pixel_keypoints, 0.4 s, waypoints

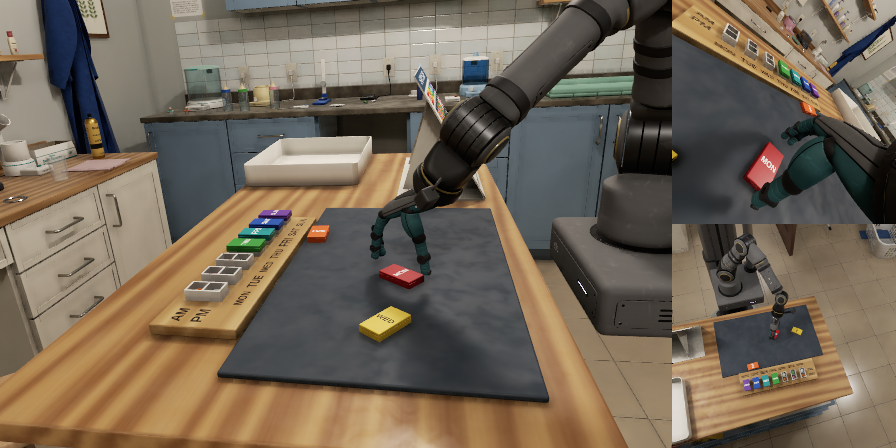R 93 50 698, 6 94 34, -66 -22 72, 76, tips 13 -5 105, 20 84 105, 5 84 105. Base. Camera 332, -6 -94 -34

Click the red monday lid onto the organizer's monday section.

R561441506587574510540548502t500505500i500495500m500494500 B500500500
